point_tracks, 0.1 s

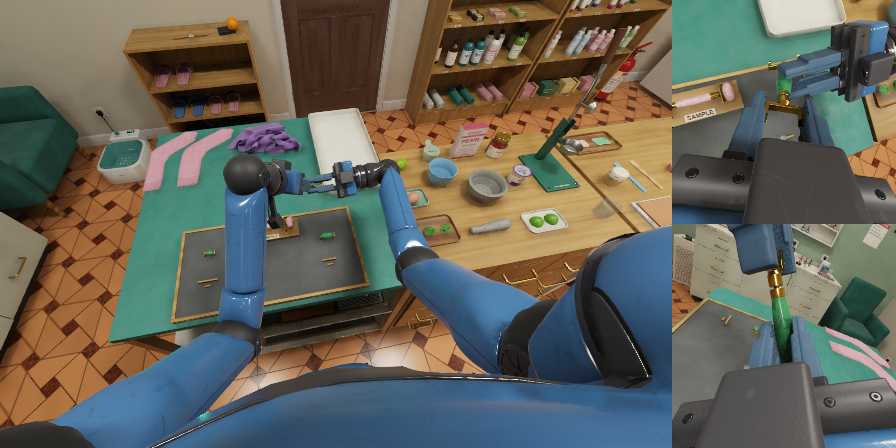R -71 -106 759, -97 19 -12, -19 -98 -1, 17. L -98 -99 694, 26 -6 96, 96 13 -25, 35. Base. Camera 839, 0 -55 -83
0: (351.3, 177.5, 0.774)
1: (310.9, 191.5, 0.760)
2: (308.3, 178.2, 0.759)
10: (274.0, 179.7, 0.579)
11: (306.7, 185.1, 0.687)
12: (286.6, 183.0, 0.701)
base: (0.000, 0.000, 0.000)

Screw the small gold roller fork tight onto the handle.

0: (351.2, 177.5, 0.774)
1: (310.2, 188.4, 0.759)
2: (308.8, 181.3, 0.759)
10: (274.0, 179.3, 0.579)
11: (303.2, 188.5, 0.690)
12: (290.0, 179.2, 0.698)
